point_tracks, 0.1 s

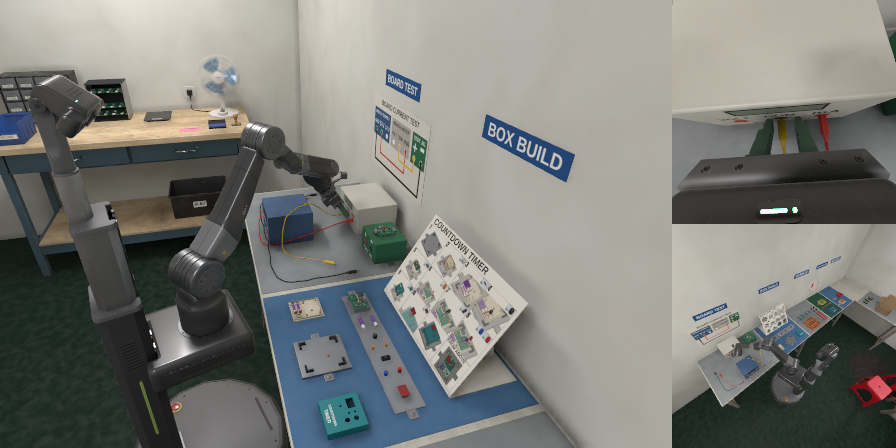R 36 -50 1706, 53 64 56, 30 48 -82, 30. Base. Camera 1715, 1 -87 -50
0: (328.2, 191.0, 1.639)
1: (342.0, 208.1, 1.727)
2: (345.8, 213.6, 1.686)
base: (0.000, 0.000, 0.000)

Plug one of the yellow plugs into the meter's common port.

0: (328.1, 191.0, 1.639)
1: (342.0, 208.1, 1.727)
2: (345.8, 213.6, 1.686)
